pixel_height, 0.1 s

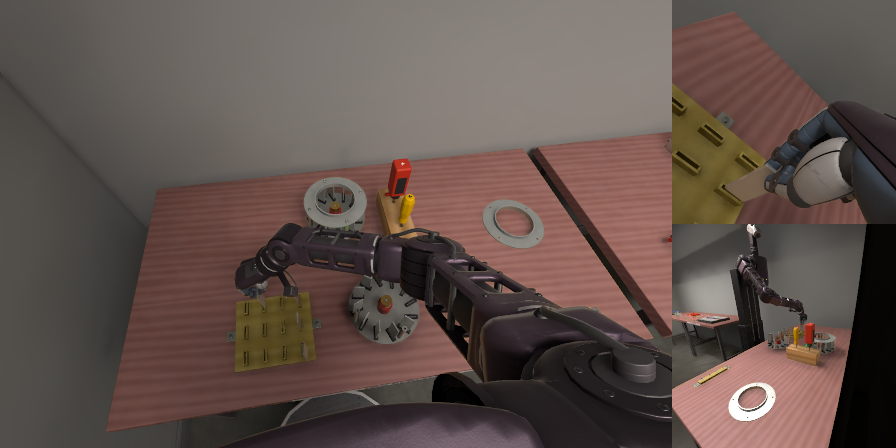R -183 686 266, 0 100 1, -99 0 -15, 0, tips 13 33 104, 20 44 106, 5 44 105, -8 34 51, -17 33 46. Base. Head -14 56. Camera 798, 0 83 55, 100 0 0

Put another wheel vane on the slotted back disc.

R251281169500500500500t502514495i498492497m500494497r500500498l500500498 B500500500
